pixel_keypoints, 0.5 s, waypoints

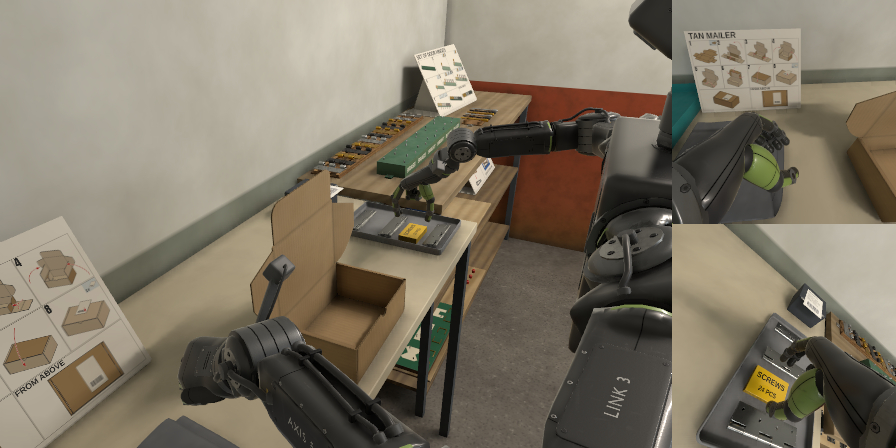R 199 -26 1322, 1 90 44, -87 -21 45, 64, tips 15 7 124, 24 86 125, 6 86 125, -10 40 66, -22 39 60. L -134 199 684, 16 49 86, 97 9 -23, 36, tips 15 -21 124, 21 -72 126, 4 -73 125, -12 -73 121, -27 -75 110. Base. Camera 638, -2 -90 -44

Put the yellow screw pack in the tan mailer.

R577444518590512518560502517t500500500i500500500m500500500r500500501l500500500 L365683500t500499500i500500500m500499500r500500500l500500500 B500500500
